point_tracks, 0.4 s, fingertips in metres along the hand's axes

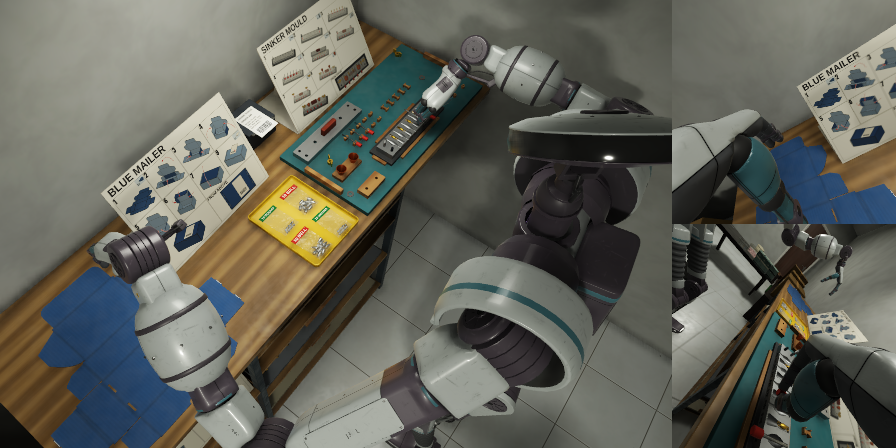R 271 -334 1714, -30 39 87, -69 54 -48, 0, tips 21 45 153, 24 71 155, 9 55 79. L -442 105 1196, -3 54 84, 86 45 -26, 119, tips 21 13 152, 30 -130 154, 6 -130 154. Base. Camera 1342, 3 -54 -84
0: (439.7, 93.4, 1.610)
1: (423.7, 114.8, 1.719)
2: (419.8, 117.7, 1.709)
3 thumb: (0.021, 0.045, 0.153)
4 index: (0.024, 0.071, 0.155)
5 middle: (0.009, 0.055, 0.079)
10: (115.1, 243.5, 1.095)
11: (156.7, 286.5, 1.178)
12: (108.2, 256.3, 1.214)
13 thumb: (0.021, 0.013, 0.152)
14 index: (0.030, -0.130, 0.154)
15 middle: (0.006, -0.130, 0.154)
base: (0.000, 0.000, 0.000)

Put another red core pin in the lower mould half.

0: (444.4, 97.0, 1.622)
1: (428.4, 118.2, 1.731)
2: (424.6, 121.0, 1.722)
3 thumb: (0.022, 0.057, 0.150)
4 index: (0.026, 0.059, 0.151)
10: (114.9, 243.1, 1.094)
11: (156.5, 286.2, 1.178)
12: (107.9, 256.1, 1.213)
